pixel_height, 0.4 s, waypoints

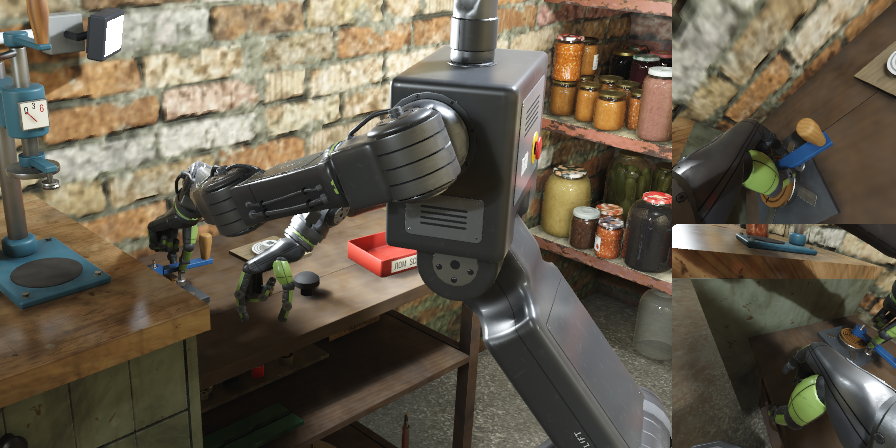R -121 685 1297, -2 90 -44, -100 0 5, 32, tips 15 14 124, 15 80 125, 7 44 74, -10 40 66, -21 39 59. L -306 685 1504, -7 100 -6, 67 1 -74, 6, tips 15 -32 124, 16 -62 125, 7 -44 69, -10 -40 62, -21 -40 56. Base. Camera 750, 0 37 93, 100 -1 0

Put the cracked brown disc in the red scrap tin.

R263313065500500500501t500499500m500500499l500500500 L177262068500500500494t505461479i508542475m500500495r500499495l500499497 B500500500
